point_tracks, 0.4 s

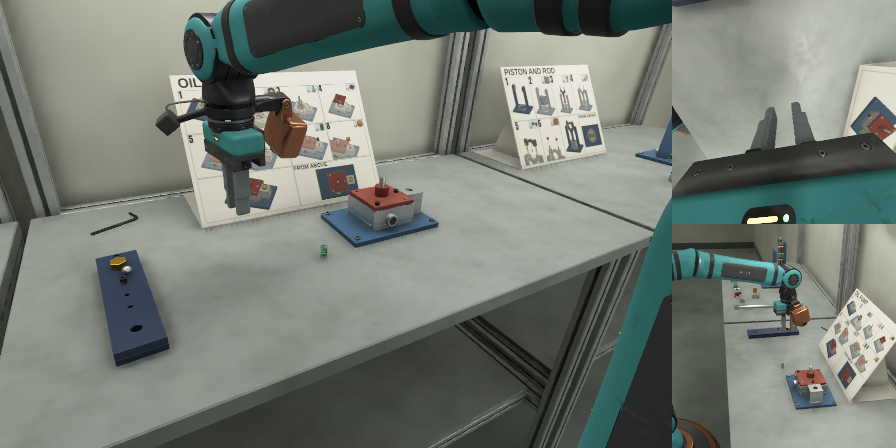R -153 -33 643, -3 89 46, -60 -38 70, 22. Camera 375, 3 -89 -45
0: (230.3, 125.8, 0.588)
1: (243.2, 206.8, 0.628)
2: (231.6, 197.6, 0.658)

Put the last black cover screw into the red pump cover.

0: (136.0, 156.1, 0.543)
1: (163.7, 237.7, 0.593)
2: (138.2, 233.6, 0.601)
